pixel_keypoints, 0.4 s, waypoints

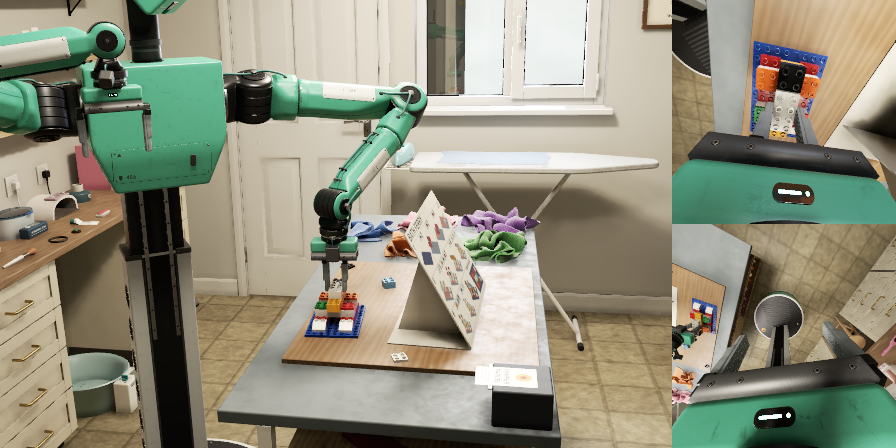R -435 -151 1538, 3 96 27, -92 13 -36, 110. L 0 153 1907, 4 96 28, 99 0 -14, 31. Base. Camera 1604, -3 -96 -27

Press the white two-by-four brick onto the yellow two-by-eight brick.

R275294500315381500248390500 L497529502507599502491599501 B500500500
